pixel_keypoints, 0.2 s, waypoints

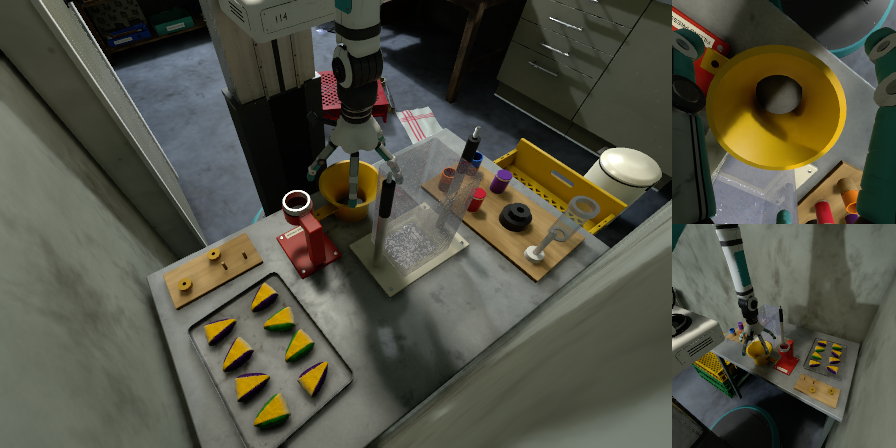R 44 -126 750, 3 58 81, 97 -20 11, 158, tips 0 -104 138, 99 -32 137, 61 84 137, -62 85 137, -99 -32 137. Camera 673, -3 -58 -81

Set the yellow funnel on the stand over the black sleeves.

R515358495477432495550411496t500504502i496502503m498496503r503496504l504501503
